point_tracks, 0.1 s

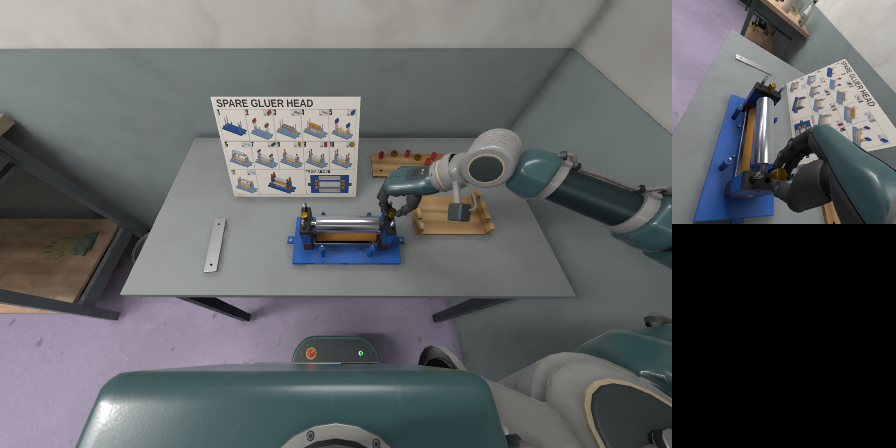R 135 -32 529, -2 49 87, -91 -37 19, 9, tips 15 34 124, 24 58 125, 6 57 126, -10 43 56, -22 42 51. Base. Head 0 60. Camera 602, 0 -50 -86
0: (407.2, 174.9, 0.425)
1: (398.1, 211.8, 0.526)
2: (386.3, 207.3, 0.532)
3: (0.015, 0.034, 0.124)
4: (0.024, 0.058, 0.125)
5: (0.006, 0.057, 0.126)
6: (-0.010, 0.043, 0.056)
7: (-0.022, 0.042, 0.051)
base: (0.000, 0.000, 0.000)
head: (-0.001, 1.040)

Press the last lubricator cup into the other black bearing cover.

0: (406.6, 176.9, 0.428)
1: (396.4, 212.0, 0.531)
2: (388.3, 209.0, 0.535)
3: (0.016, 0.049, 0.119)
4: (0.022, 0.052, 0.123)
5: (0.006, 0.049, 0.122)
7: (-0.021, 0.041, 0.051)
